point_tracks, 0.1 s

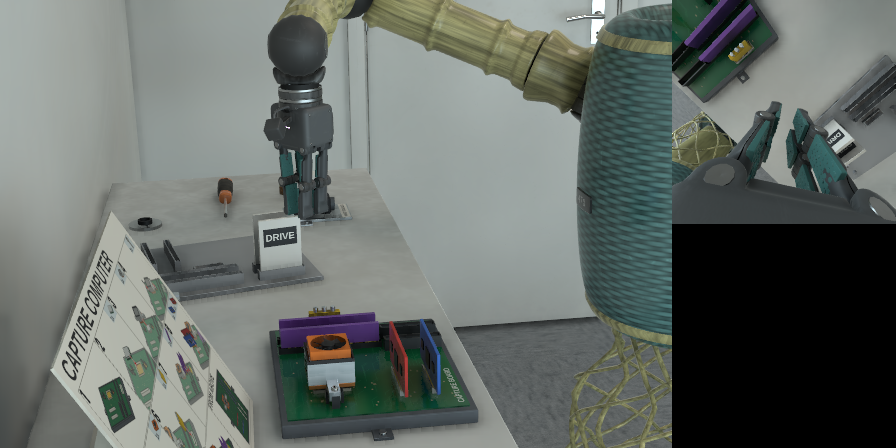R -45 -33 1564, 4 95 30, -68 -20 71, 19. Camera 626, -3 -95 -31
0: (300.7, 121.2, 1.527)
1: (313.4, 202.9, 1.550)
2: (296.1, 198.1, 1.577)

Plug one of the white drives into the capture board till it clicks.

0: (287.1, 114.9, 1.581)
1: (297.3, 194.4, 1.603)
2: (284.4, 188.8, 1.634)
